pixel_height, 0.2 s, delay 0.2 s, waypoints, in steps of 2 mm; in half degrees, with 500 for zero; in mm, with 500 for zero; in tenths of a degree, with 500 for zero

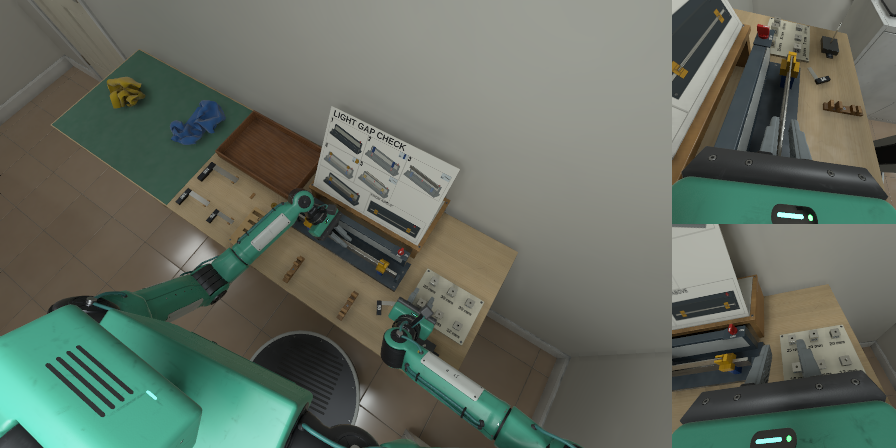R 186 986 186, 46 57 68, 83 0 -56, 37. L -36 1068 390, 63 64 -43, -56 0 -83, 15. Base. Camera 2022, -6 92 39, 100 6 0

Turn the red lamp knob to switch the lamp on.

R409272518500500500491 L343238482499500501507 B500500500
